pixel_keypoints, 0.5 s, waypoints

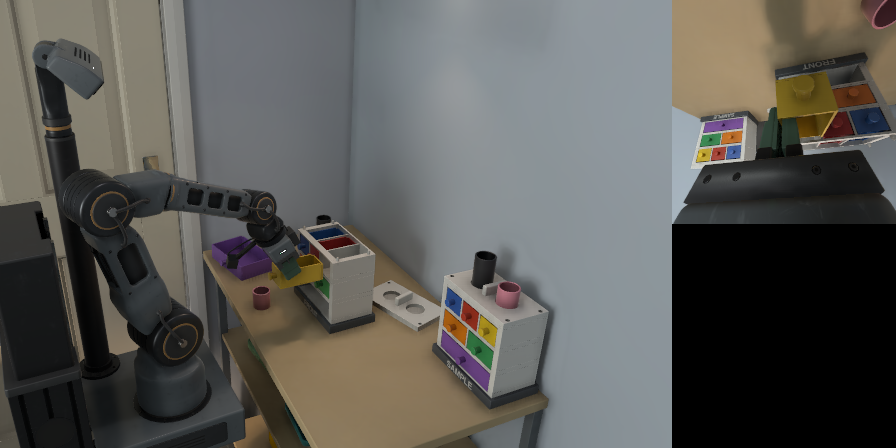R -101 104 1393, 37 74 56, -45 -39 80, 2. Base. Camera 870, 2 -91 -42

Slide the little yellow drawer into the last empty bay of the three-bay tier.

R444508509468570507463561511 B500500500
